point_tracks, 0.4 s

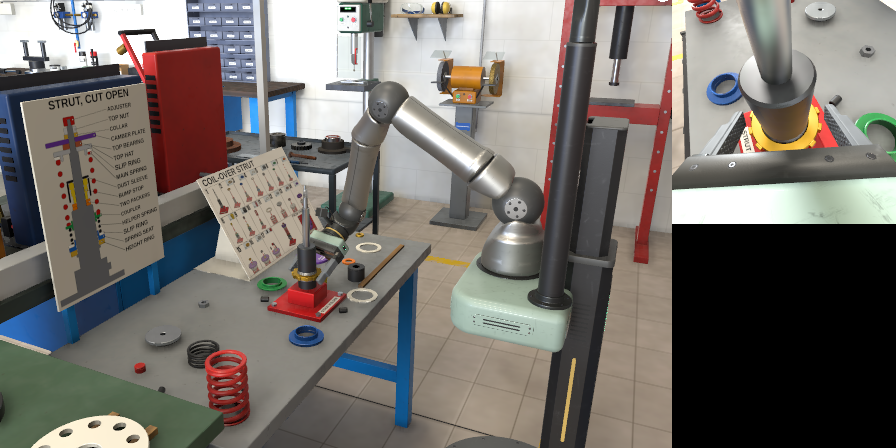R -78 131 1616, -55 75 -35, -73 -23 65, 96. Base. Camera 1483, -1 -94 -34
0: (331.0, 238.0, 1.658)
1: (321.4, 278.6, 1.578)
2: (291.1, 266.3, 1.653)
base: (0.000, 0.000, 0.000)

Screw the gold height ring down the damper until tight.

0: (304.6, 234.4, 1.685)
1: (327.9, 271.3, 1.622)
2: (284.3, 272.9, 1.614)
